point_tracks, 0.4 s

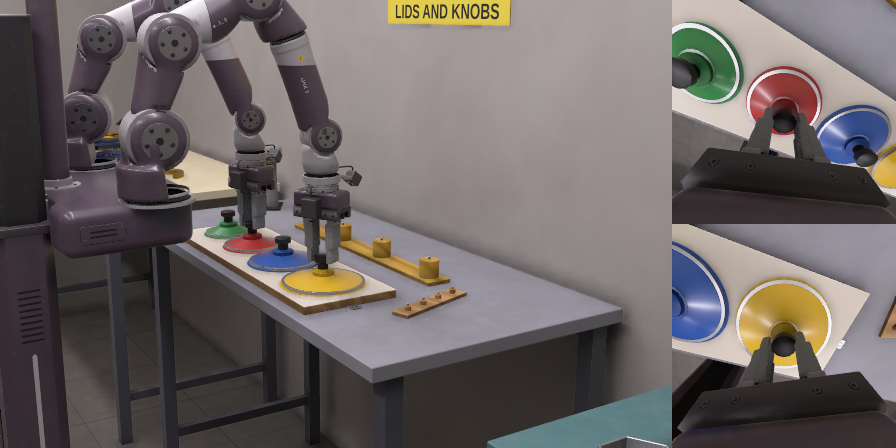R -24 57 1640, 1 97 24, 85 11 -51, 31. L -180 -5 1903, 0 97 24, 73 16 -66, 31. Base. Camera 512, -1 -97 -24
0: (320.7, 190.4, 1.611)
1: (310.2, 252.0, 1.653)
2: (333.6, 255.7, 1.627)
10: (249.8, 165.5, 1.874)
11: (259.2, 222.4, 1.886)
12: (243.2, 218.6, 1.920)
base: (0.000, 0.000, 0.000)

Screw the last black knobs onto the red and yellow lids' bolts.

0: (320.8, 191.8, 1.612)
1: (315.0, 252.7, 1.658)
2: (328.5, 257.7, 1.623)
10: (249.9, 166.6, 1.876)
11: (254.6, 223.8, 1.885)
12: (247.6, 219.6, 1.923)
